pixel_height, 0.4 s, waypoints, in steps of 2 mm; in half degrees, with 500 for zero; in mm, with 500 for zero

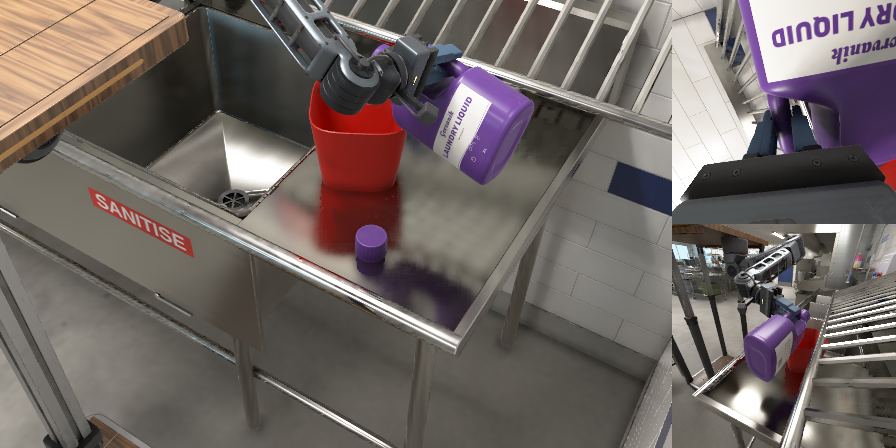R 179 697 1048, 73 25 64, -27 96 -6, 24. Camera 1891, 0 72 70, 100 1 0

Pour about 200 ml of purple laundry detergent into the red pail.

R447059598498500498477
